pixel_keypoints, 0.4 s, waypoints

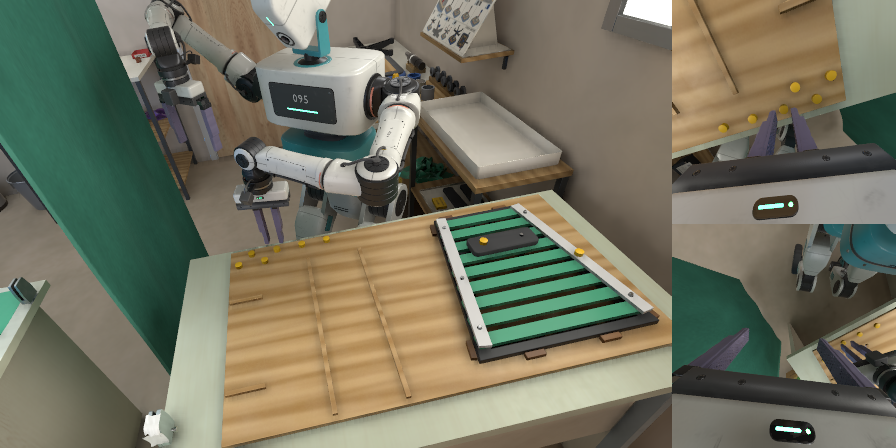R -380 -229 1050, 10 76 64, 87 25 -43, 128. L -168 37 1026, 10 76 64, -100 8 6, 27. Base. Camera 724, -10 -76 -64

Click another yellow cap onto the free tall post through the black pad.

R348313500 L431481519 B500500500
